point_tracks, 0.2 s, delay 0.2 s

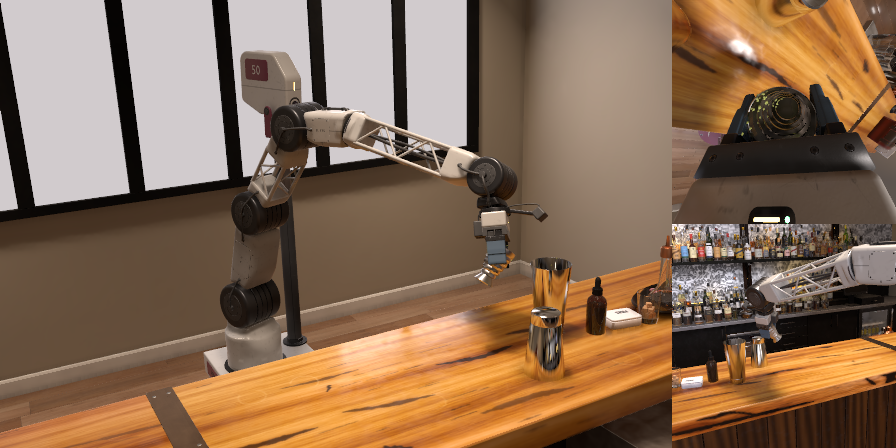R 361 83 1545, 3 98 -22, -31 -20 -93, 58. Camera 719, -5 -96 -27
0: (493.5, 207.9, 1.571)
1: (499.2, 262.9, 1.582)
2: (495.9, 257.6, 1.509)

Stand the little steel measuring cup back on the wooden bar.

0: (445.3, 231.5, 1.556)
1: (464.6, 283.3, 1.563)
2: (448.9, 285.2, 1.510)
